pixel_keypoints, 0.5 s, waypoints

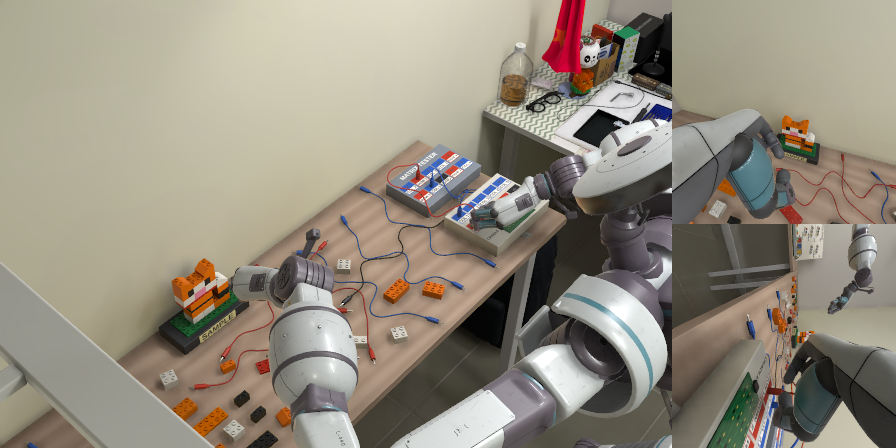R 354 -21 2200, -63 10 77, -67 44 -60, 6, tips 24 39 133, 26 77 135, 9 54 92. L -139 139 1779, 13 29 95, 99 6 -15, 9, tips 24 -37 133, 26 -79 135, 9 -54 92. Camera 1560, -1 -73 -68

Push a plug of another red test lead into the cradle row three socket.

R690440467657457470652460472t499500500i500500500m500501500 L428524605436547601421550596t500500500i500500500m500500500
